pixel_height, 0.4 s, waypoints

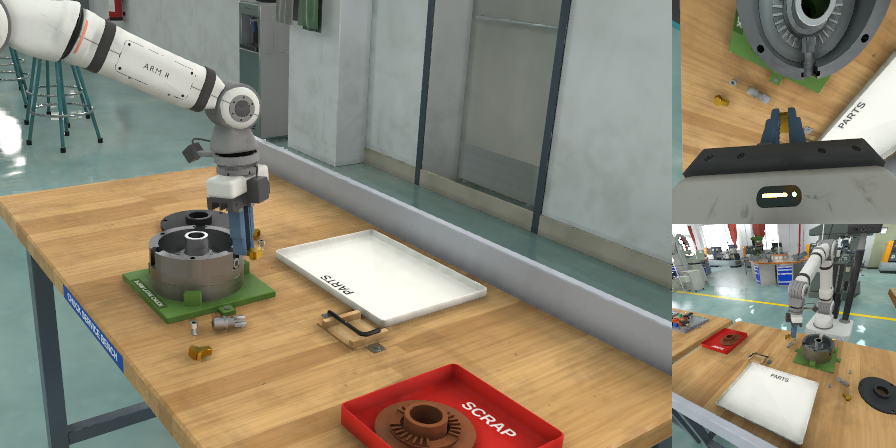R -131 459 1125, 7 100 -4, 43 0 90, 11. Camera 580, 1 35 94, 100 -4 0

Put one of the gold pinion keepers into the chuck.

R220231117504500508489
